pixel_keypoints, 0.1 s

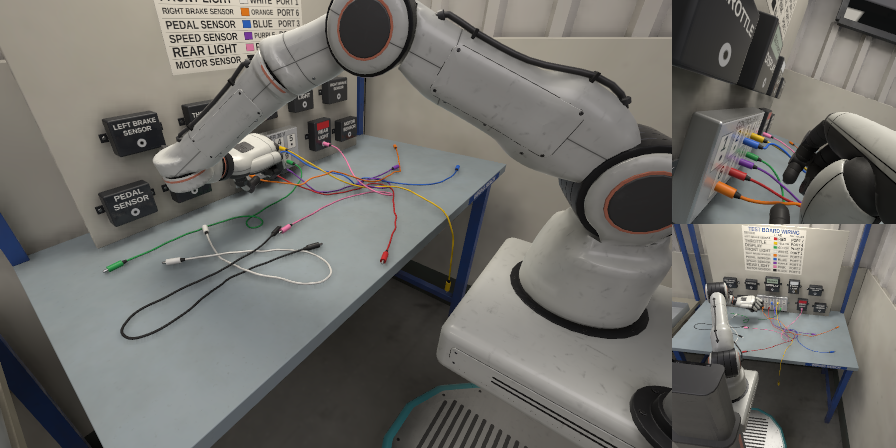R -192 -130 885, 12 36 92, 57 -79 23, 15, tips 25 41 154, 25 92 157, 9 62 105, -14 57 94, -30 55 84. Base. Camera 422, -2 -86 -52

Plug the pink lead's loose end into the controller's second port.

R415381475426432474435414479t500500500i500500500m500500500r500500499l501500500 B500500500
